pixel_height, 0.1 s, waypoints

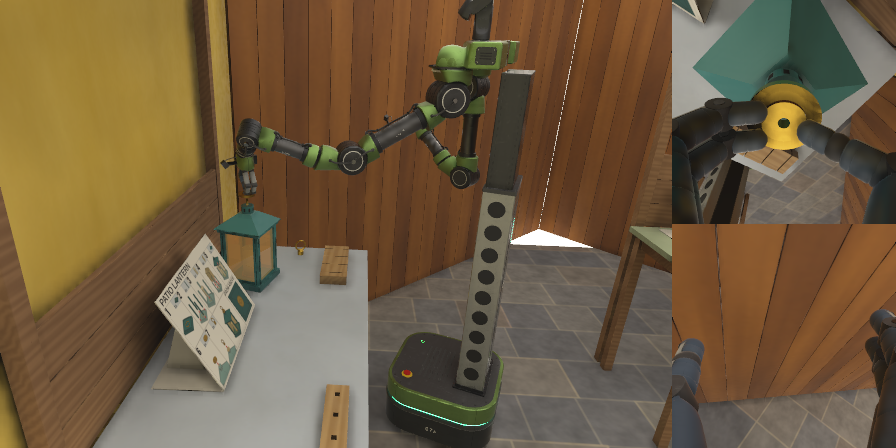R 232 477 2354, -37 37 85, 80 -33 50, 126, tips 0 -75 146, 12 74 147, -12 74 147. L -302 531 1595, 1 100 3, -45 -2 89, 20, tips 0 18 128, 12 -20 131, -12 -19 131. Base. Camera 875, 1 37 93, 100 -2 0

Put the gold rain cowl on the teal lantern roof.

R380136398500500500500i500500500m500500500 L246193339500500501485t500489493i500509496m500509495 B500500500
